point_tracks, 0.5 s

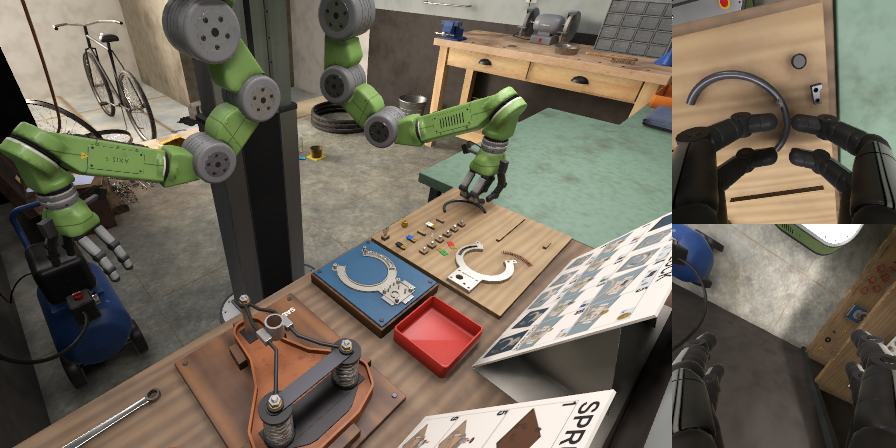R -507 81 774, -1 81 58, 96 17 -22, 126, tips 18 -74 147, 18 74 147, -18 74 147, -18 -74 147. L 388 -64 1013, -1 81 58, 86 -29 42, 11, tips 18 13 130, 18 -13 131, -18 -13 130, -18 13 130. Base. Camera 1365, 1 -82 -58
0: (66.7, 214.1, 0.704)
1: (62.2, 255.2, 0.790)
2: (119.6, 269.0, 0.757)
3: (0.018, -0.074, 0.147)
4: (0.018, 0.074, 0.147)
5: (-0.018, 0.074, 0.147)
6: (-0.018, -0.074, 0.147)
10: (489.1, 158.9, 0.944)
11: (482.1, 197.9, 1.020)
12: (474.1, 200.8, 1.007)
13: (0.018, 0.013, 0.130)
14: (0.018, -0.013, 0.131)
15: (-0.018, -0.013, 0.130)
16: (-0.018, 0.013, 0.130)
base: (0.000, 0.000, 0.000)

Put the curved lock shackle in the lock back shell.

0: (66.7, 214.0, 0.704)
1: (62.2, 255.1, 0.790)
2: (119.6, 269.0, 0.758)
10: (489.3, 160.0, 0.946)
11: (482.9, 198.5, 1.023)
12: (472.9, 202.1, 1.007)
13: (0.018, 0.017, 0.130)
14: (0.018, -0.017, 0.131)
15: (-0.018, -0.017, 0.130)
16: (-0.018, 0.018, 0.130)
